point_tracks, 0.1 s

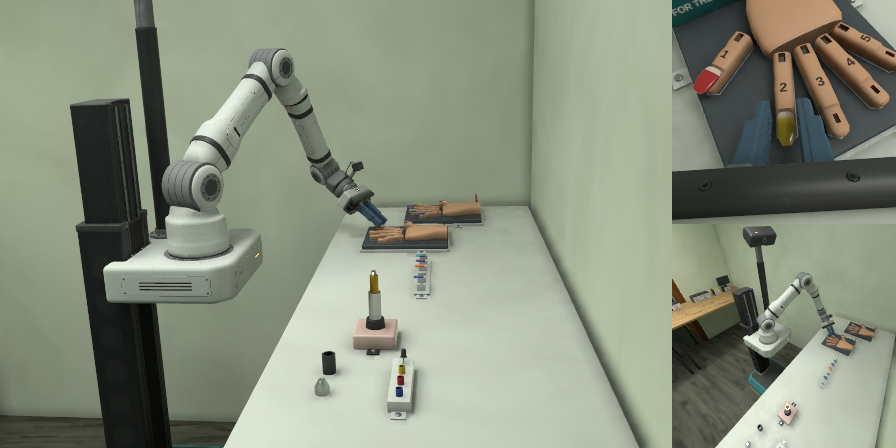R 125 -9 2153, 70 67 -25, -52 25 -81, 20. Base. Camera 581, -4 -97 -25
0: (349.1, 192.2, 2.183)
1: (382.3, 218.3, 2.169)
2: (375.6, 221.7, 2.137)
base: (0.000, 0.000, 0.000)

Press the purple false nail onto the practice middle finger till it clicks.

0: (348.9, 192.7, 2.183)
1: (382.8, 218.4, 2.173)
2: (374.7, 222.5, 2.134)
